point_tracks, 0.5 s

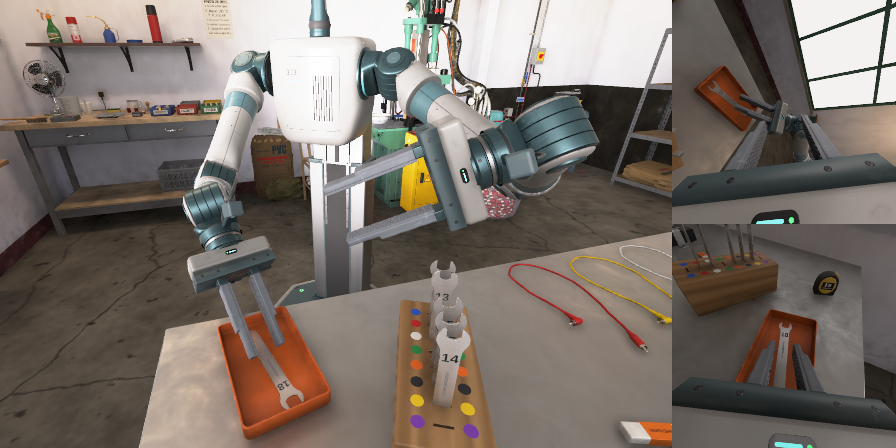R -109 183 512, 45 83 -32, -83 25 -50, 32. L 12 -15 445, -91 33 23, -40 -86 -33, 64. Camera 425, -1 -90 -44
0: (235.8, 273.5, 0.551)
1: (279.1, 335.7, 0.525)
2: (247.5, 350.4, 0.499)
10: (433.2, 178.9, 0.418)
11: (331.7, 183.4, 0.431)
12: (356.3, 238.6, 0.459)

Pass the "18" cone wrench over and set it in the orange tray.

0: (219.5, 218.1, 0.543)
1: (272.3, 275.1, 0.526)
2: (218.8, 294.4, 0.483)
10: (433.1, 178.9, 0.418)
11: (331.6, 183.3, 0.431)
12: (356.2, 238.5, 0.459)
